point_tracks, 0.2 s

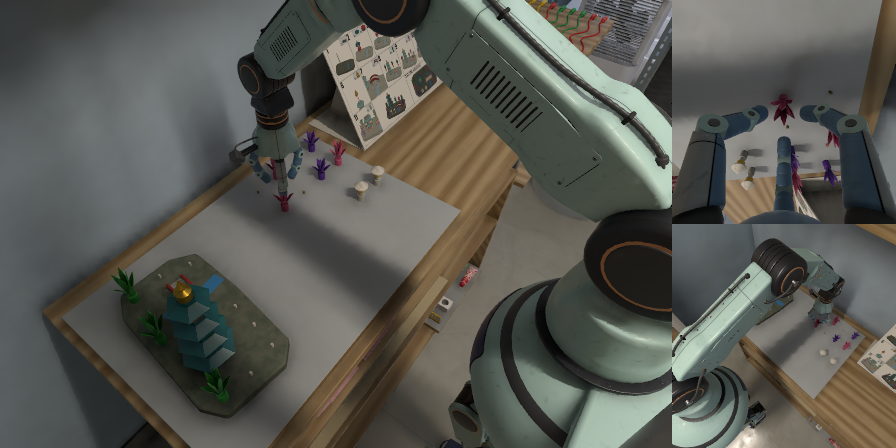R -117 -93 957, 0 66 75, -24 -73 64, 42, tips 0 -29 146, 25 15 146, -25 15 147. Base. Camera 1516, 0 -66 -75
0: (273.6, 132.7, 0.867)
1: (281.8, 188.9, 0.937)
2: (277.0, 169.1, 0.977)
3: (0.000, -0.029, 0.146)
4: (0.025, 0.015, 0.146)
5: (-0.025, 0.015, 0.147)
base: (0.000, 0.000, 0.000)

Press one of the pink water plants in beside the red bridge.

0: (274.5, 135.2, 0.872)
1: (282.6, 190.9, 0.942)
2: (277.8, 171.2, 0.982)
